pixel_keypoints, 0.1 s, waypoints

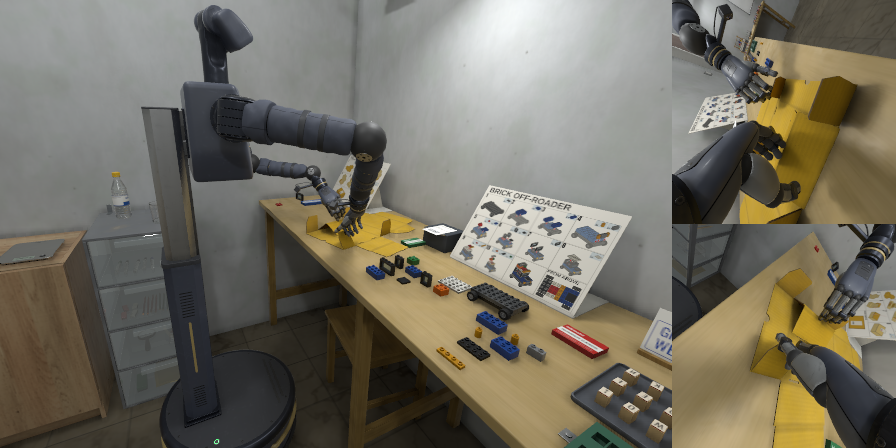R 74 57 1200, 23 94 25, -38 -15 91, 0, tips 64 96 80, 24 81 105, 5 85 112, -13 79 106, -32 69 91. L -7 -37 1424, 37 82 44, -39 -30 87, 48, tips 15 -16 124, 19 -86 125, 5 -73 125, -12 -78 122, -27 -80 109. Base. Camera 477, 3 -95 -32

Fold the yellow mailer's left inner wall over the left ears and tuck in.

R513476497520520497518519497t500500500i499500500m500500500r500499499l500500501 L489455499494484510501494493t500513500i509479498m499482501r500487500l500490500 B500500501
